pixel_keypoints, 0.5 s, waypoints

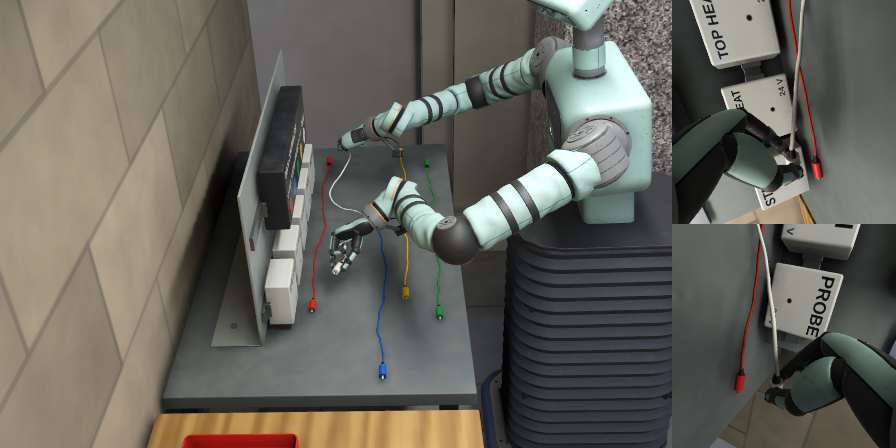R 28 -207 2220, -19 11 97, -95 22 -21, 1, tips 13 29 104, 13 50 105, 5 37 55. L 6 91 1804, -27 93 -26, 92 17 -36, 2, tips 13 -29 104, 14 -50 105, 5 -37 54. Base. Camera 1117, -7 -84 -54

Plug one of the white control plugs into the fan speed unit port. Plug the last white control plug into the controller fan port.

R532355470512374467509376466t503526487i505474486m500500499 L532455530508524539503520540t503477490i504523489m500499499 B500500500
